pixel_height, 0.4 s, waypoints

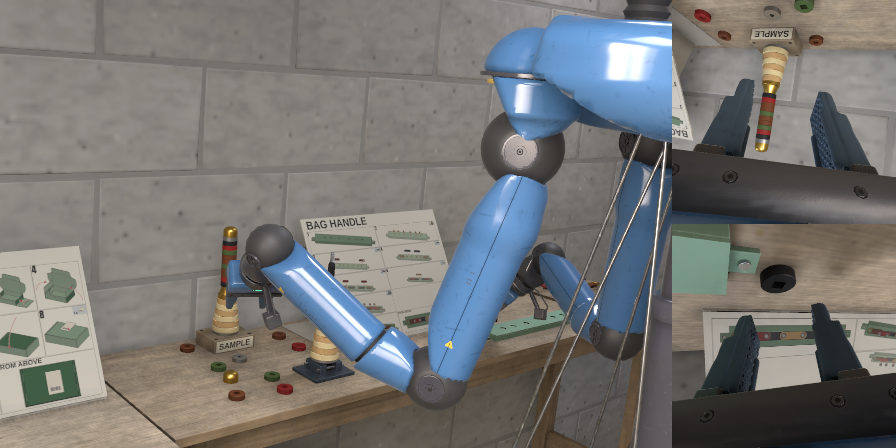R 370 566 1814, -61 74 28, -42 0 -91, 45. L -127 432 1387, -21 62 76, -96 0 -27, 49. Base. Camera 622, 2 20 98, 100 -8 0

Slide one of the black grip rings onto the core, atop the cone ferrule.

R467329021 L245299189500500500500 B500500500
